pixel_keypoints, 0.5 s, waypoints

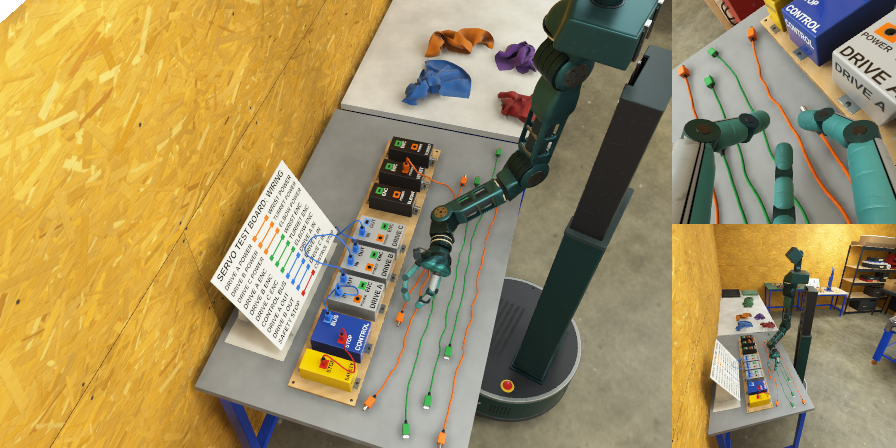R 218 208 1704, -43 90 8, -20 -18 96, 31, tips 0 -24 152, 21 12 153, -20 12 152. Base. Camera 1556, -5 -62 -78

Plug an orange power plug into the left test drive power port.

R593555511572614512576610516t500500500i500500500m500500500 B500500500
